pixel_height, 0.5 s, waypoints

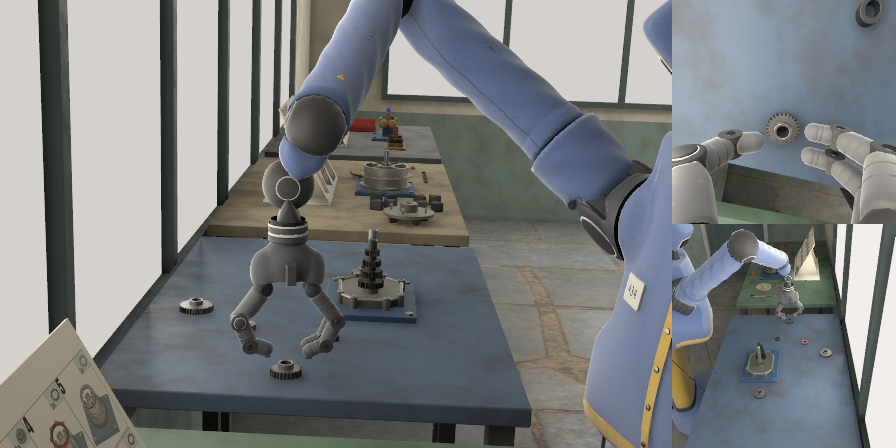R -57 532 1428, 2 100 -1, 99 -2 16, 44, tips 0 -34 158, 15 33 160, -15 32 159. Base. Camera 567, 1 22 97, 100 -3 0

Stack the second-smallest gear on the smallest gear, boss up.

R285368010500500500500t500500500i500500500m500500500 B500500500
